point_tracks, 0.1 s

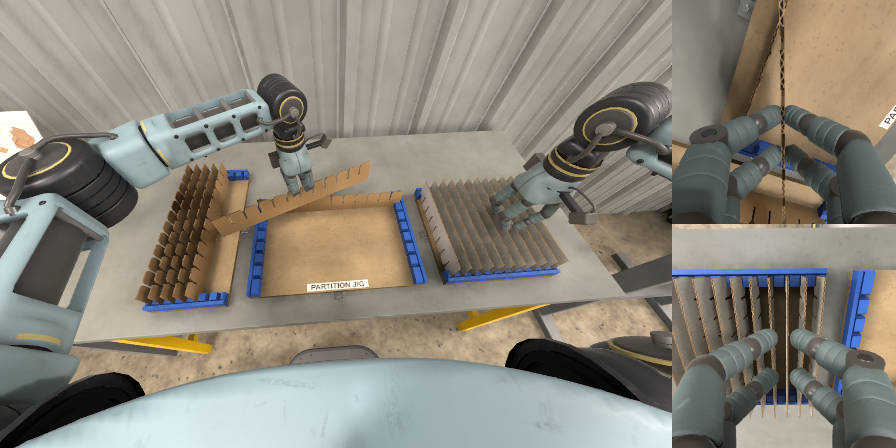R 355 -13 472, 0 54 84, -100 6 -4, 9, tips 19 -12 131, 19 13 131, -19 13 131, -19 -13 131. L -93 -90 580, 0 55 84, 46 75 -48, 0, tips 19 6 130, 19 -8 130, -19 -7 130, -19 6 130. Base. Head -4 57. Camera 593, 0 -54 -84
0: (554.5, 174.7, 0.372)
1: (514.4, 216.3, 0.473)
2: (500.8, 217.2, 0.472)
3: (0.019, -0.012, 0.131)
4: (0.019, 0.013, 0.131)
5: (-0.019, 0.013, 0.131)
6: (-0.019, -0.013, 0.131)
10: (290.6, 148.2, 0.479)
11: (299.7, 189.8, 0.575)
12: (296.7, 184.5, 0.585)
13: (0.019, 0.006, 0.130)
14: (0.019, -0.008, 0.130)
15: (-0.019, -0.007, 0.130)
16: (-0.019, 0.006, 0.130)
base: (0.000, 0.000, 0.000)
head: (-0.070, 0.997)

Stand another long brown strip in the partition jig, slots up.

0: (554.5, 174.7, 0.372)
1: (514.3, 216.3, 0.473)
2: (500.8, 217.2, 0.472)
10: (310.8, 147.3, 0.482)
11: (315.9, 188.9, 0.578)
12: (314.1, 183.1, 0.588)
13: (0.019, -0.005, 0.125)
14: (0.019, 0.010, 0.121)
15: (-0.019, 0.010, 0.121)
16: (-0.019, -0.010, 0.122)
